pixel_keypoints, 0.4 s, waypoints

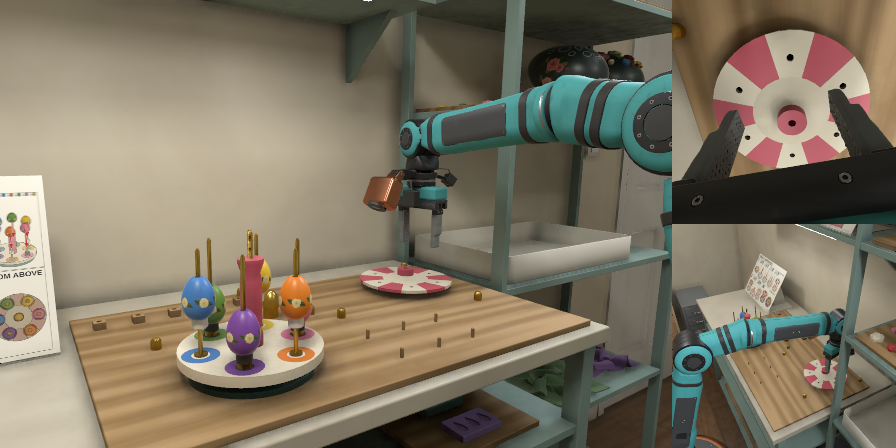R 188 35 1114, -1 99 15, 69 12 -72, 75. Base. Camera 318, 1 -99 -16

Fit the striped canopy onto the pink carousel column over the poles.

R581446496564521495596530499 B500500500
